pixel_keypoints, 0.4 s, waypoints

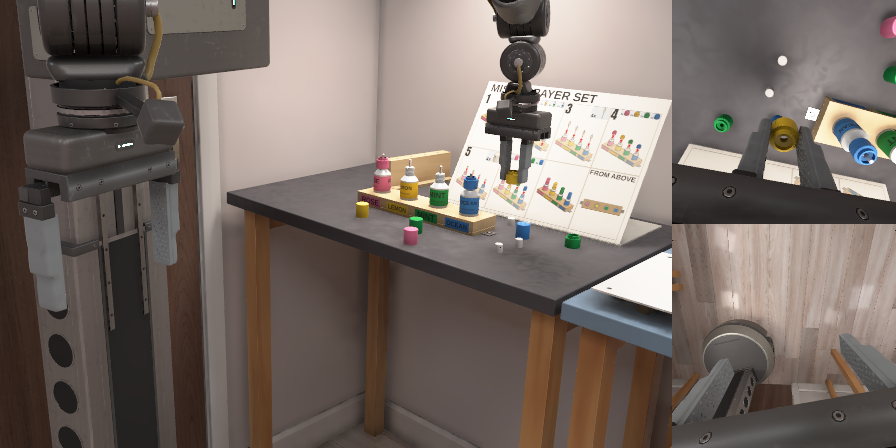R -183 38 609, -1 96 29, -52 24 -82, 110. L 332 -92 1385, -1 96 29, -71 -21 67, 27. Base. Camera 447, 1 -96 -29

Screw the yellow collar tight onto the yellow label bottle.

R266350500 L644311543635403530645403554 B500500500
